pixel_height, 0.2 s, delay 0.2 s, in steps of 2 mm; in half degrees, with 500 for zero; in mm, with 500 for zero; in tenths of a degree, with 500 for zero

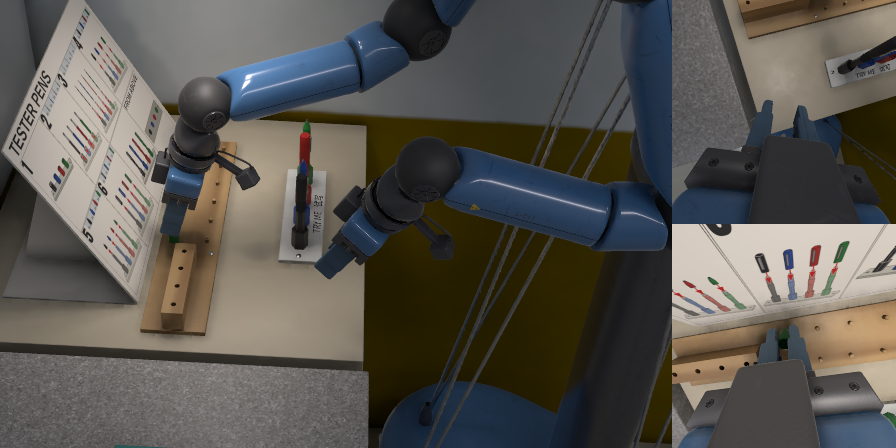R -197 1038 1180, -26 97 1, 3 0 100, 15. L 41 939 1007, -44 87 23, 46 0 89, 30. Base. Camera 1943, 3 66 75, 100 -5 0

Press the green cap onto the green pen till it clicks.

R181198469497503504485 B500500500
